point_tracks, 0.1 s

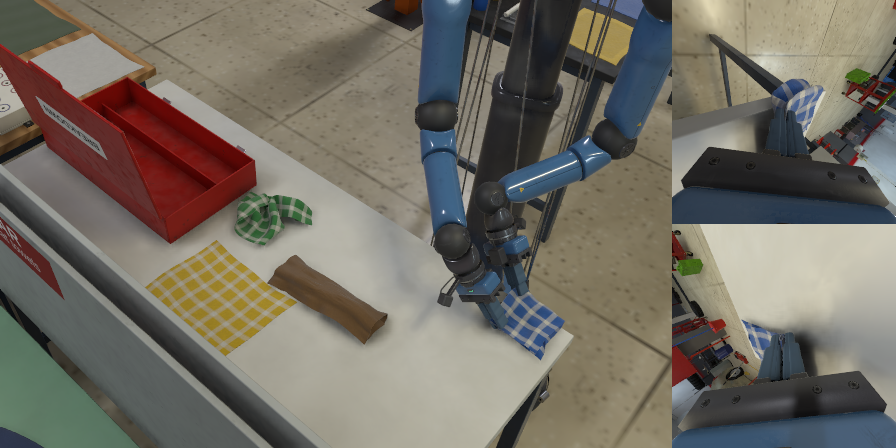R 363 217 1584, 51 81 29, -58 8 81, 7. L 423 150 1633, 33 93 14, 58 -8 -81, 3. Base. Camera 1305, 3 -69 -72
0: (473.1, 278.0, 1.549)
1: (502.3, 320.3, 1.573)
2: (493.1, 319.9, 1.595)
10: (503.3, 239.7, 1.616)
11: (522.7, 288.2, 1.623)
12: (514.6, 288.3, 1.642)
base: (0.000, 0.000, 0.000)

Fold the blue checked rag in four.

0: (471.7, 278.0, 1.553)
1: (501.1, 320.3, 1.576)
2: (492.1, 320.0, 1.597)
10: (501.8, 239.7, 1.619)
11: (520.9, 288.0, 1.627)
12: (514.1, 288.1, 1.643)
